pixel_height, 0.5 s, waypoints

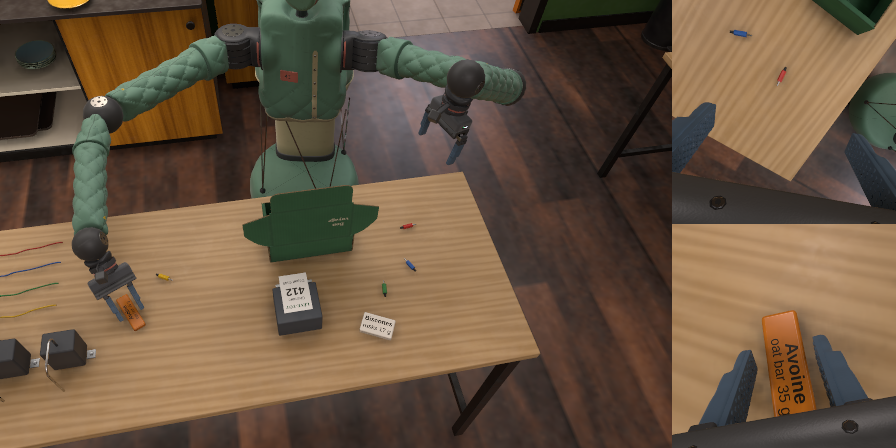R -504 1396 697, 42 72 -55, -79 0 -61, 49. L 305 1066 1025, -16 98 -9, -52 -1 85, 110. Base. Camera 1423, 3 81 58, 100 -4 0

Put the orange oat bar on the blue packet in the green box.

R130312018499500500483 L436144358 B500500500
